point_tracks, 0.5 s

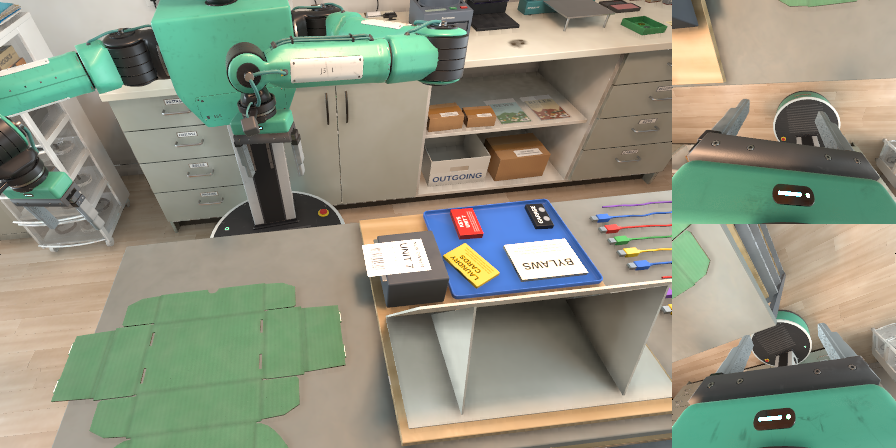R -529 -3 801, 13 63 77, -98 -1 18, 97. L -126 -113 818, 13 75 64, -98 0 20, 99. Base. Camera 659, -5 -70 -71
0: (30.3, 179.0, 0.709)
1: (98.4, 221.8, 0.790)
2: (48.6, 221.0, 0.811)
10: (259.3, 114.5, 0.741)
11: (247.3, 169.4, 0.830)
12: (301.7, 167.6, 0.806)
base: (0.000, 0.000, 0.000)

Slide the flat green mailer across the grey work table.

0: (37.4, 223.6, 0.628)
1: (108.4, 271.5, 0.693)
2: (84.2, 250.1, 0.749)
10: (229.7, 114.1, 0.763)
11: (234.1, 168.5, 0.854)
12: (263.8, 174.2, 0.787)
